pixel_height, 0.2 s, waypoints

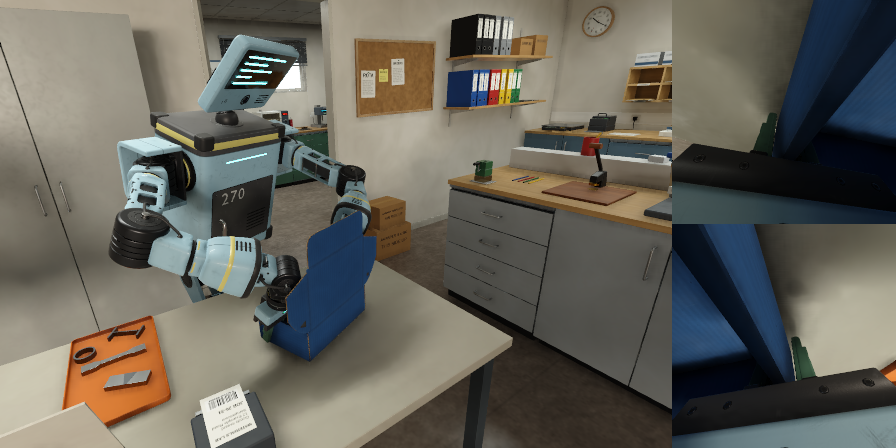R -197 581 756, -30 93 21, -58 0 -81, 22. L -57 579 959, -32 92 22, -58 -1 -82, 22. Base. Camera 607, -2 35 94, 100 5 0

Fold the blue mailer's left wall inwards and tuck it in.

R271329033499500499509 L325288031500501498507 B500500500
